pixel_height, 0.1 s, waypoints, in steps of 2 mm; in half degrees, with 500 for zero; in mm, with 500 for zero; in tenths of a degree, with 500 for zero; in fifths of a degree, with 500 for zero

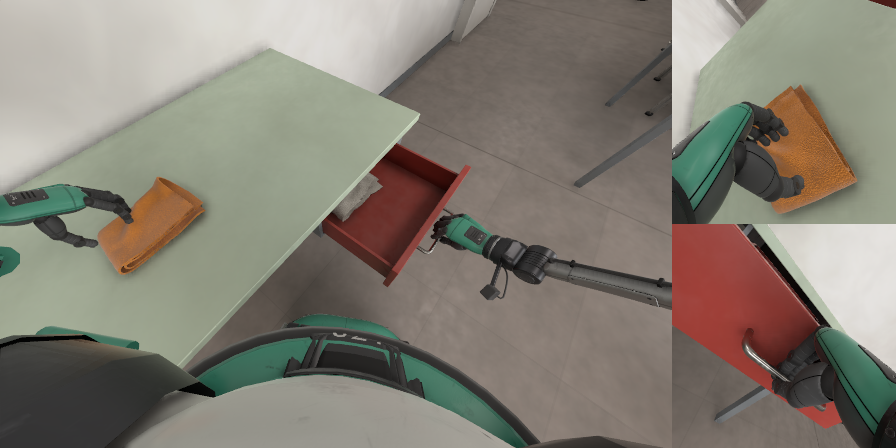R 276 583 276, -20 89 41, -70 -42 57, 0, tips 15 38 124, 21 49 125, 5 46 124, -13 53 122, -28 50 109. L -475 400 209, 0 100 -1, -62 0 -79, 56, tips 15 -11 124, 21 -82 125, 4 -83 125, -12 -83 122, -27 -85 109. Base. Head 9 54. Camera 1277, -2 88 48, 100 2 0

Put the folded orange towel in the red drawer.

R435234347501500500501t503518494i498492497m500499499r501499499l500500500 L117232429500501501499t500500500i500501500m500500500r500500500l500500501 B501500500 E495498
